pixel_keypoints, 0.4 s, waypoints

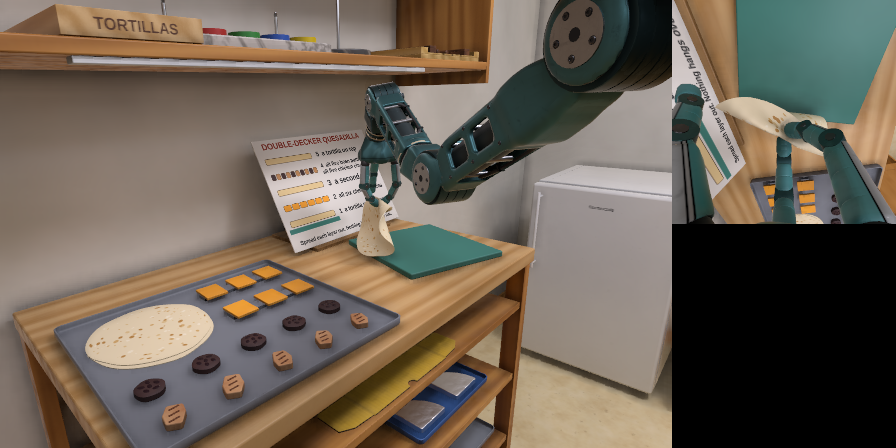R 104 -57 1058, 5 96 28, 9 27 -96, 65, tips 0 -103 144, 8 5 151, -9 5 152. Base. Camera 384, -3 -96 -28

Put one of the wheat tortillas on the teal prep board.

R555397521565463511567473526t500500500i492496496m508495495 B500500500
